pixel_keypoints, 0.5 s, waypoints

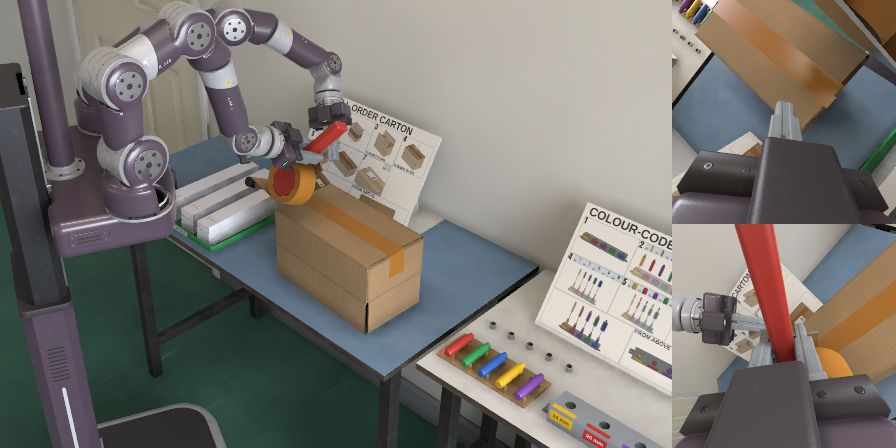R -51 -162 1932, 67 9 74, 31 87 -39, 26. L -7 -164 2068, 8 99 -12, -93 12 35, 0. Base. Camera 2014, 0 -84 -54

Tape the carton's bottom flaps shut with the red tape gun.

R456402474493430469492442476 L492325500492398500501396499 B500500500
